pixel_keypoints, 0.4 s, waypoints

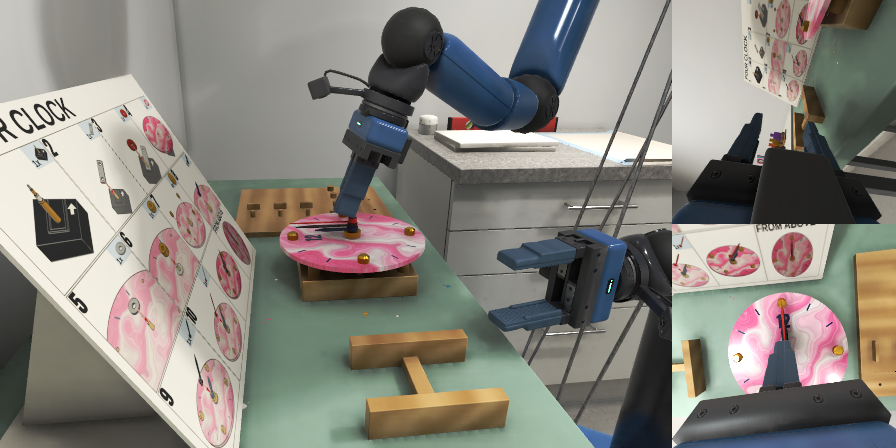R 14 -24 637, -35 90 26, -22 -35 91, 0. L 180 68 488, -94 10 -32, -2 93 36, 60. Base. Camera 1157, 1 -93 -36

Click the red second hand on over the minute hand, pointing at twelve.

R543342498511473495507464502 L759574500665647500677546500 B500500500
